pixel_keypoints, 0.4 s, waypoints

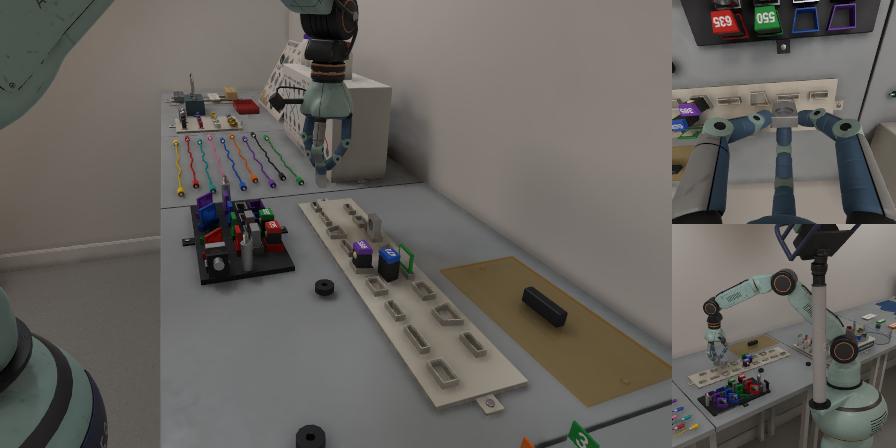R -19 -114 835, -4 90 43, 25 -41 88, 18, tips 0 -23 146, 20 13 146, -3 2 145. Base. Camera 393, 3 -90 -43

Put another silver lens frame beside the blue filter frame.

R416318498415419504420413489t500506498i493493496m504498497 B500500500
